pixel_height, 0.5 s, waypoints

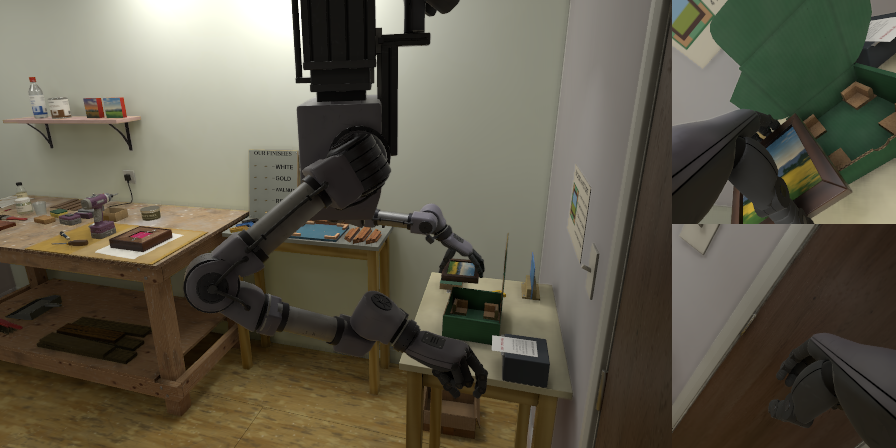R 224 589 735, 38 91 -18, 83 -42 -37, 28, tips 15 26 125, 22 68 125, 5 68 125, -11 40 66, -27 38 59. L 400 685 1455, 4 100 6, -94 2 33, 96, tips 15 16 121, 27 -115 119, 5 -114 122, -17 -114 118, -40 -102 103. Base. Camera 811, -1 32 95, 100 4 0

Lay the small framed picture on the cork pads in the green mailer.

R465388222500501500501t500500499i500500500m500500500r500500500l500500500 L467284135500496500500t499469504i498526507m500516503r500507502l500500500 B500500500
